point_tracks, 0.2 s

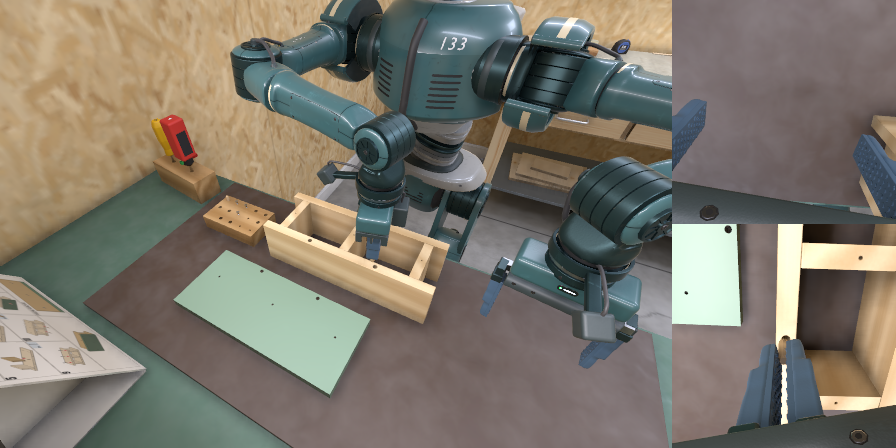R 65 43 557, 2 71 70, 24 -68 69, 6. L 258 137 420, 2 75 66, -79 -39 47, 110. Base. Camera 1429, -2 -72 -70
0: (377.9, 194.2, 0.473)
1: (371.3, 254.0, 0.548)
2: (373.7, 242.8, 0.566)
10: (576.7, 266.9, 0.342)
11: (483.2, 303.1, 0.451)
12: (592.0, 357.6, 0.390)
base: (0.000, 0.000, 0.000)

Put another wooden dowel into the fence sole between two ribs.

0: (380.1, 195.2, 0.471)
1: (373.8, 253.9, 0.548)
2: (375.5, 245.3, 0.562)
10: (595.2, 278.4, 0.330)
11: (491.3, 312.8, 0.437)
12: (604.6, 360.5, 0.388)
